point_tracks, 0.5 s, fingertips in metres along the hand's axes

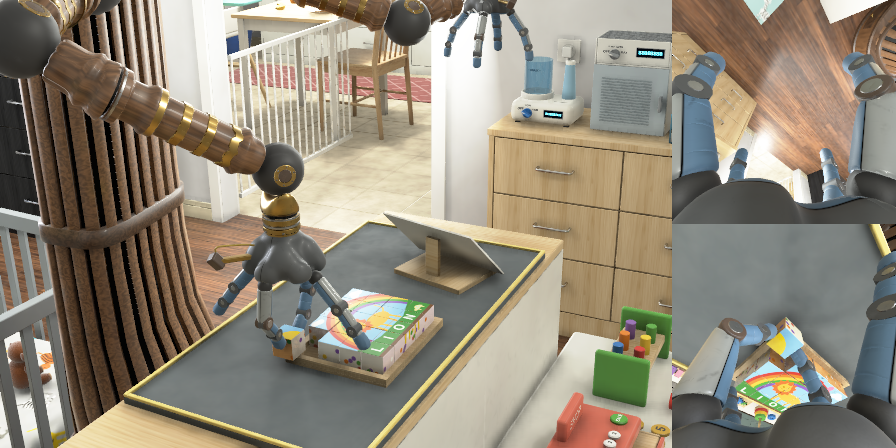R -78 177 1534, 4 93 37, 49 -34 80, 36, tips 0 -28 179, 139 0 163, 0 28 179, -139 0 163. L 403 -453 2464, 4 93 37, -39 36 -85, 195, tips 0 110 179, 110 0 179, 0 -110 179, -110 0 179. Base. Camera 801, -4 -93 -37
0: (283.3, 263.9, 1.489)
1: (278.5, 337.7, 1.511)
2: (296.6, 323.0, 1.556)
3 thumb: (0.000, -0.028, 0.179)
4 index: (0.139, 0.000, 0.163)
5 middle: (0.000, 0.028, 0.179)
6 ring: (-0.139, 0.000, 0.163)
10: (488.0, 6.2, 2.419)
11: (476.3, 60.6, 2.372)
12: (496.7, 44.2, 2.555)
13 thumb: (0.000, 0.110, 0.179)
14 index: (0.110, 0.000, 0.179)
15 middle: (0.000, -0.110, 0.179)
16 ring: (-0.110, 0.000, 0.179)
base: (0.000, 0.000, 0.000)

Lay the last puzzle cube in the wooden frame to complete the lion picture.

0: (283.6, 260.2, 1.489)
1: (281.2, 332.1, 1.516)
2: (294.6, 321.3, 1.550)
3 thumb: (0.000, -0.024, 0.177)
4 index: (0.134, 0.000, 0.167)
5 middle: (0.000, 0.023, 0.177)
6 ring: (-0.132, 0.000, 0.168)
10: (488.1, 6.2, 2.419)
11: (476.3, 60.6, 2.372)
12: (496.8, 44.3, 2.555)
